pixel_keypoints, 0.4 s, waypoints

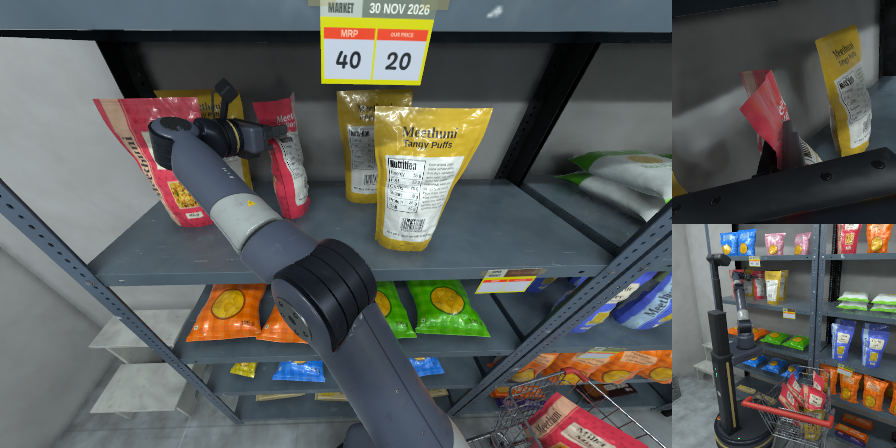R -130 -222 525, 57 -41 71, 82 35 -45, 2. Base. Head 13 38. Camera 1615, 0 -79 -61

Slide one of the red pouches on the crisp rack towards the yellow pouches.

R397358482441349482445350488 B500500500 E499500
